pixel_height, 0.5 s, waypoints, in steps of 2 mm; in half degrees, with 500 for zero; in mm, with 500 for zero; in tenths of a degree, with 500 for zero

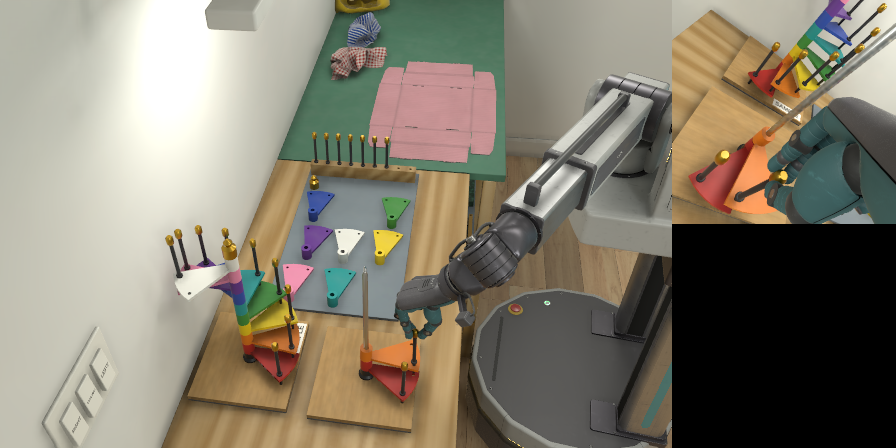R 107 970 781, 2 100 -1, -93 2 36, 5, tips 15 38 122, 23 59 122, 6 58 123, -8 29 63, -17 31 56. Base. Camera 1966, -3 67 74, 100 4 0

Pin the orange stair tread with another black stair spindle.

R416333496500500500495t499507498i500499500m500493497r500500499l500500501 B500500500
